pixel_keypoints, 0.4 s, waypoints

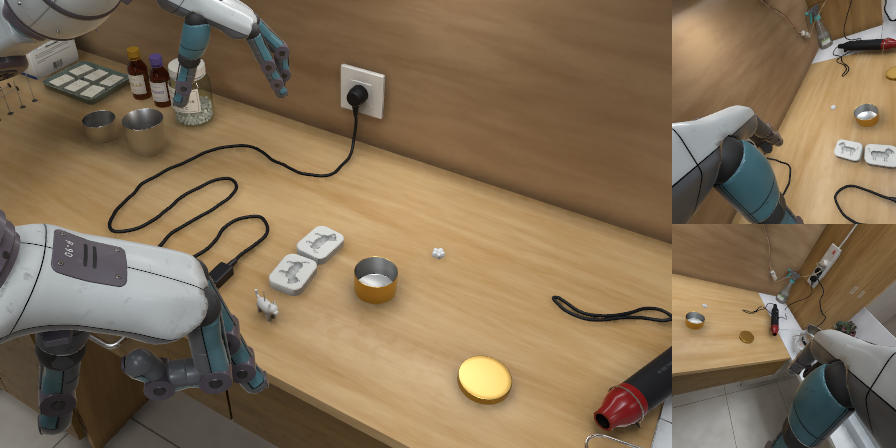R -124 119 462, 0 76 65, 97 -16 18, 83, tips 21 -14 152, 22 124 154, 8 54 95. L -151 -193 944, 0 76 65, -97 16 -18, 119, tips 22 14 152, 30 -130 154, 6 -130 154. Camera 691, 0 -76 -65

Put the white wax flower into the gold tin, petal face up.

R348528618317713604424682594t500514502i499487500m500501498 L385179500
